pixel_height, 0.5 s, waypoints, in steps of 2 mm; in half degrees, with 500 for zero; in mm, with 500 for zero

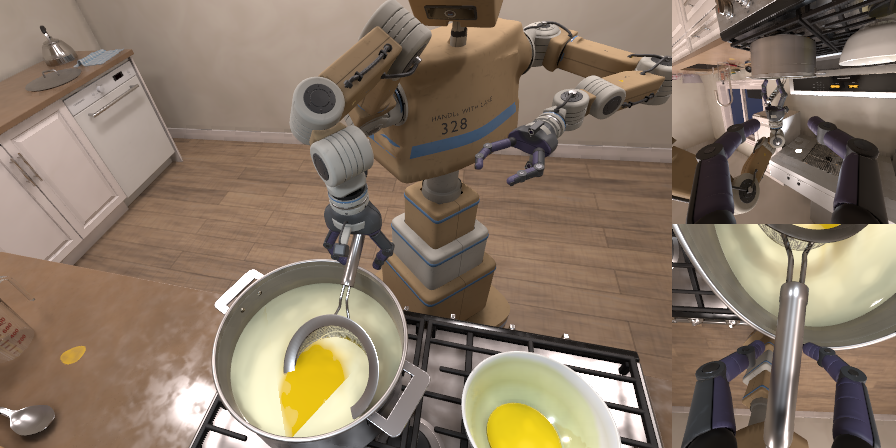R -25 520 444, 2 100 5, -96 1 28, 44, tips 0 -31 146, 0 30 147. L 255 473 602, -79 14 -60, 61 1 -79, 56, tips 0 36 146, 0 -36 147. Camera 1631, -9 69 72, 99 13 0

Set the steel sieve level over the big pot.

R358234585516512489499t500500500i500500500 L495171579500500500501t500500500i500500500
